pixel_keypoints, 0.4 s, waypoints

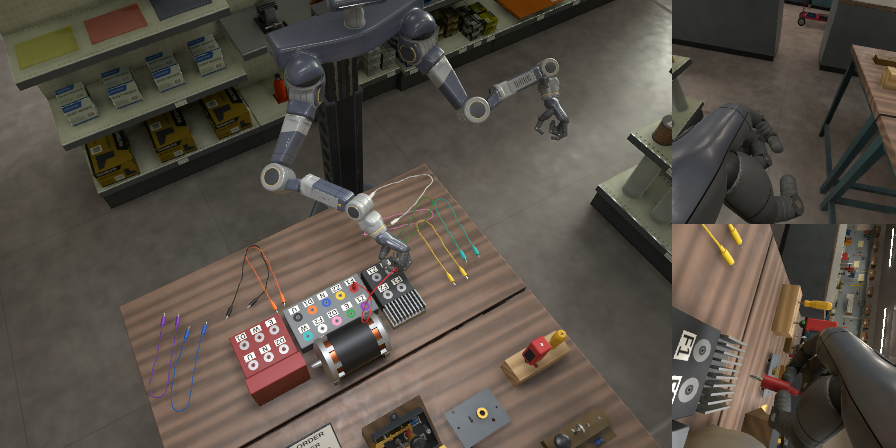R 187 151 1576, 1 99 14, 100 0 -5, 1, tips 18 35 106, 19 57 107, 6 45 62, -10 43 56, -22 41 51. L 739 -302 1792, -37 87 34, -80 -48 36, 14, tips 17 -26 106, 17 -68 108, 6 -44 74, -10 -40 66, -21 -39 59. Base. Camera 1587, -5 -54 -84

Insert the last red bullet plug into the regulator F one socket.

R563532544564588529567588530t501512494i502489494m500499501r500499500l500500500 L725323500702367501713375499t500500500i500500500m500500500r500500500l500500500 B500500500
